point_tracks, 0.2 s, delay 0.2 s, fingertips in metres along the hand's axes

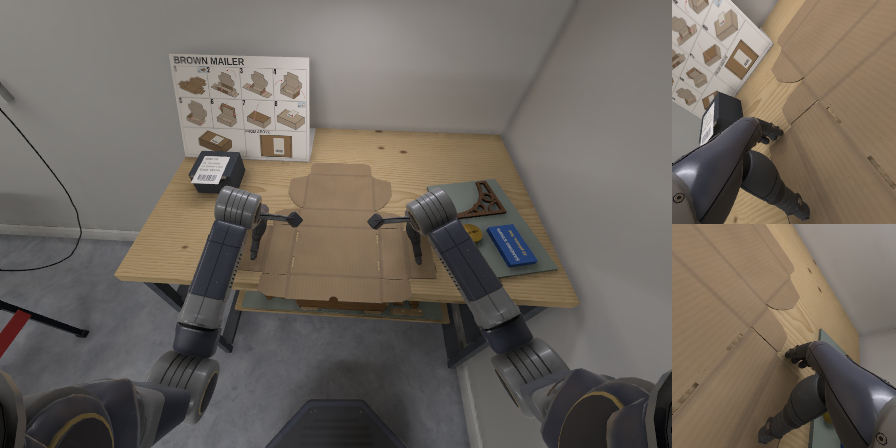R 203 45 730, 21 70 68, 6 -70 71, 96, tips 15 -12 123, 22 109 123, 4 108 125, -13 107 122, -28 104 102. L -201 34 738, -20 69 70, 0 71 -70, 96, tips 15 12 123, 21 -105 124, 4 -107 125, -13 -107 122, -28 -104 102. Base. Head 0 52. Camera 1473, 0 -61 -79
0: (413.6, 205.5, 0.648)
1: (417.6, 258.4, 0.689)
2: (411.5, 224.4, 0.771)
3 thumb: (0.015, -0.012, 0.123)
4 index: (0.022, 0.109, 0.123)
5 middle: (0.004, 0.108, 0.125)
6 ring: (-0.013, 0.107, 0.122)
7 little: (-0.028, 0.104, 0.102)
10: (257.9, 201.9, 0.655)
11: (252.7, 253.8, 0.698)
12: (261.3, 220.3, 0.779)
13 thumb: (0.015, 0.012, 0.123)
14 index: (0.021, -0.105, 0.124)
15 middle: (0.004, -0.107, 0.125)
16 ring: (-0.013, -0.107, 0.122)
17 little: (-0.028, -0.104, 0.102)
base: (0.000, 0.000, 0.000)
head: (0.000, 0.906)

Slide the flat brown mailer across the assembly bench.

0: (413.6, 206.9, 0.647)
1: (417.7, 260.0, 0.686)
2: (411.3, 226.0, 0.769)
4 index: (0.022, 0.106, 0.124)
5 middle: (0.005, 0.106, 0.126)
10: (257.1, 203.6, 0.653)
11: (251.9, 255.9, 0.694)
12: (260.5, 222.4, 0.777)
14 index: (0.022, -0.105, 0.124)
15 middle: (0.004, -0.103, 0.126)
base: (-0.052, 0.000, 0.001)
